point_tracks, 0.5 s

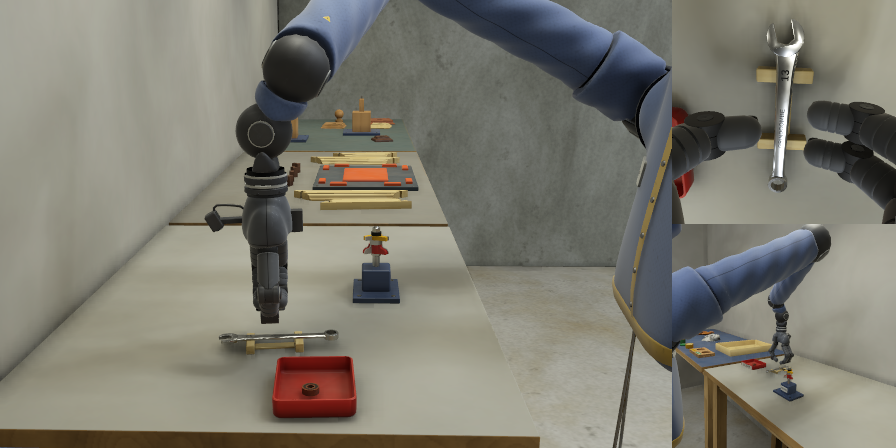R -95 129 1126, 1 97 24, -7 -24 97, 31, tips 0 -28 159, 15 25 160, -15 26 160. Base. Camera 440, -1 -97 -23
0: (266.7, 231.9, 1.097)
1: (269.3, 318.7, 1.101)
2: (269.6, 306.5, 1.150)
3: (0.000, -0.028, 0.159)
4: (0.015, 0.025, 0.160)
5: (-0.015, 0.026, 0.160)
base: (0.000, 0.000, 0.000)

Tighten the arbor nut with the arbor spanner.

0: (267.2, 249.2, 1.096)
1: (269.5, 335.0, 1.107)
2: (269.9, 320.2, 1.156)
3: (0.000, -0.027, 0.159)
4: (0.015, 0.025, 0.159)
